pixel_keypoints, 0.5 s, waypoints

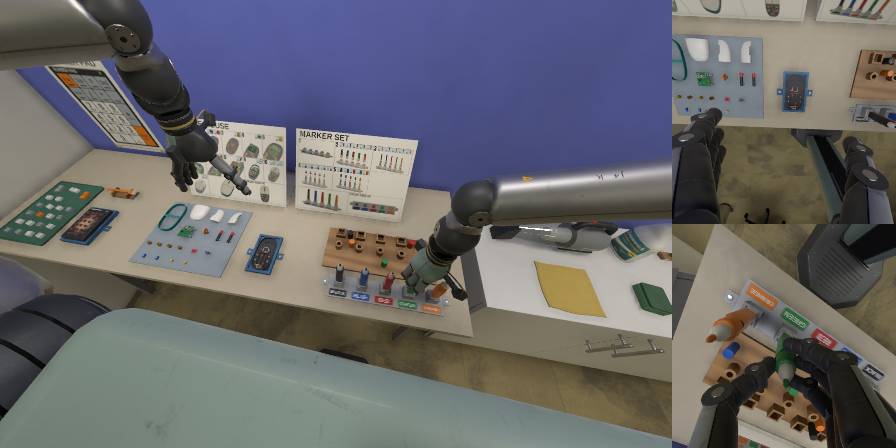R 226 153 610, 0 58 81, -88 39 -27, 17, tips 0 -17 145, 23 8 145, 0 18 147, -23 8 145. L -287 -94 534, 0 58 81, 98 17 -12, 126, tips 0 76 145, 23 -74 147, 0 -74 147, -23 -74 147. Base. Camera 708, 0 -58 -81

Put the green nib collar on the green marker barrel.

R597554500586587485577580514t500509497i500501500m500486495r500500500 L353373500 B500500500
